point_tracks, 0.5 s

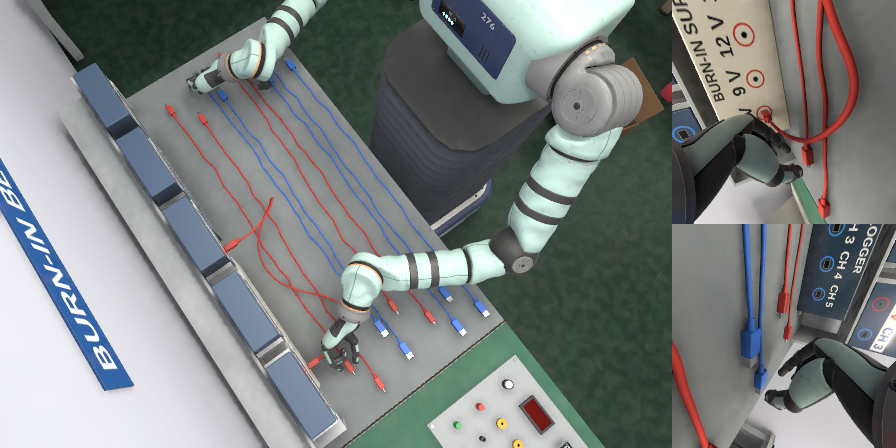R -328 -351 1187, -53 -41 74, -74 64 -17, 14, tips 13 21 104, 13 58 105, 5 37 62. L 22 284 1023, 34 85 41, 90 -42 12, 11, tips 13 -22 105, 13 -56 106, 5 -36 63. Base. Camera 1094, 1 -26 -97
0: (214.8, 86.1, 1.098)
1: (202.6, 71.2, 1.190)
2: (191.4, 79.6, 1.184)
3: (0.013, 0.021, 0.104)
4: (0.013, 0.058, 0.105)
5: (0.005, 0.037, 0.062)
10: (325.7, 316.9, 0.973)
11: (352.8, 358.5, 1.025)
12: (339.0, 365.3, 1.021)
13: (0.013, -0.022, 0.105)
14: (0.013, -0.056, 0.106)
15: (0.005, -0.036, 0.063)
base: (0.000, 0.000, 0.000)

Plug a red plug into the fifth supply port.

0: (215.2, 87.6, 1.106)
1: (203.1, 72.7, 1.197)
2: (192.0, 81.0, 1.192)
3: (0.013, 0.021, 0.105)
5: (0.006, 0.037, 0.062)
10: (325.9, 317.4, 0.980)
11: (352.6, 358.7, 1.032)
12: (339.1, 365.4, 1.028)
